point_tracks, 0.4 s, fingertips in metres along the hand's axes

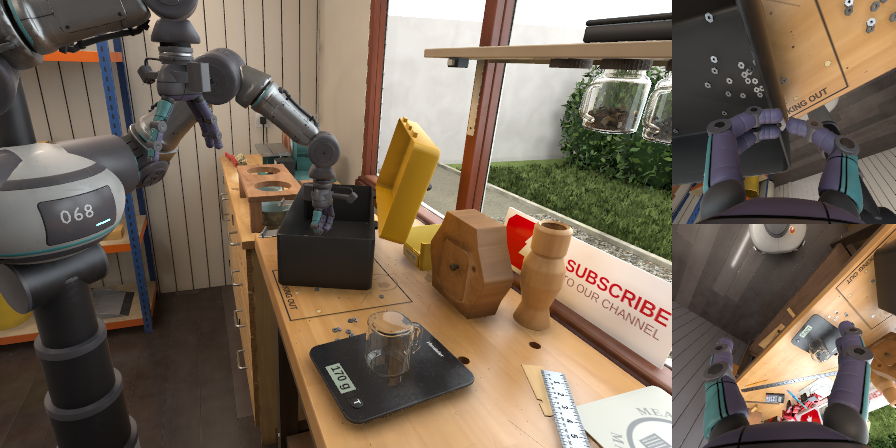R -186 -96 511, -3 93 37, 46 -31 83, 83, tips 0 -50 96, 8 49 97, -8 49 97. L -29 18 839, -3 93 37, -35 33 -87, 3, tips 0 7 84, 8 -7 85, -8 -7 85. Camera 462, 3 -93 -37
0: (174.1, 40.5, 0.467)
1: (150.6, 153.2, 0.468)
2: (214.3, 139.9, 0.554)
3 thumb: (0.000, -0.050, 0.096)
4 index: (0.008, 0.049, 0.097)
5 middle: (-0.008, 0.049, 0.097)
10: (321.8, 174.7, 0.795)
11: (318.4, 233.9, 0.829)
12: (322.7, 230.0, 0.849)
13 thumb: (0.000, 0.007, 0.084)
14 index: (0.008, -0.007, 0.085)
15 middle: (-0.008, -0.007, 0.085)

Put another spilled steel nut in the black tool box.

0: (174.3, 40.6, 0.467)
1: (150.8, 153.3, 0.468)
2: (214.4, 140.0, 0.554)
10: (324.2, 180.5, 0.860)
11: (321.2, 234.9, 0.896)
12: (324.7, 231.5, 0.913)
13 thumb: (0.000, 0.006, 0.084)
14 index: (0.008, -0.006, 0.085)
15 middle: (-0.008, -0.004, 0.083)
